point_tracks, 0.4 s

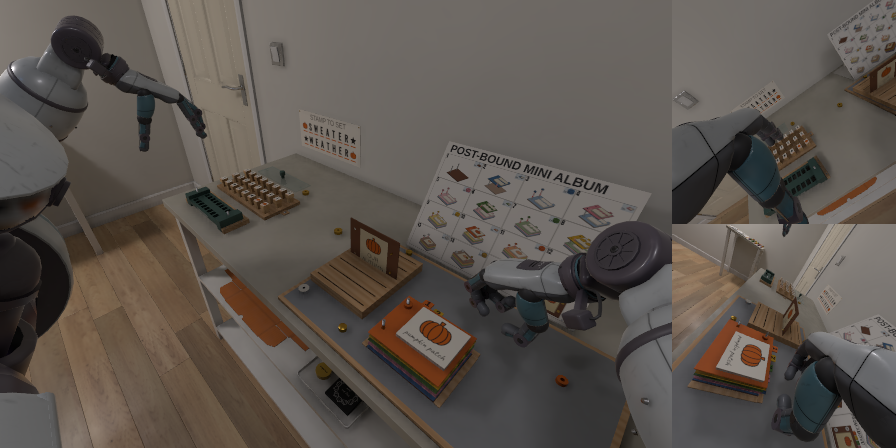R 280 174 580, 1 81 58, -47 -51 72, 14, tips 24 34 133, 26 83 135, 9 55 93. L -415 -220 842, 3 83 55, -76 38 -53, 119, tips 21 14 152, 30 -130 154, 6 -130 154. Base. Camera 1353, -3 -83 -55
0: (515.6, 272.6, 0.510)
1: (502.4, 329.2, 0.568)
2: (486.4, 315.0, 0.592)
3: (0.024, 0.034, 0.133)
4: (0.026, 0.083, 0.135)
5: (0.009, 0.055, 0.093)
10: (157.1, 86.9, 0.776)
11: (143.4, 143.6, 0.805)
12: (199.1, 130.6, 0.879)
13: (0.021, 0.014, 0.152)
14: (0.030, -0.130, 0.154)
15: (0.006, -0.130, 0.154)
base: (0.000, 0.000, 0.000)

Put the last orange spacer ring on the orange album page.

0: (575.6, 307.9, 0.490)
1: (556.2, 363.2, 0.548)
2: (537.0, 346.9, 0.573)
4: (0.025, 0.083, 0.135)
5: (0.009, 0.054, 0.092)
10: (157.2, 87.0, 0.776)
11: (143.5, 143.6, 0.805)
12: (199.2, 130.6, 0.879)
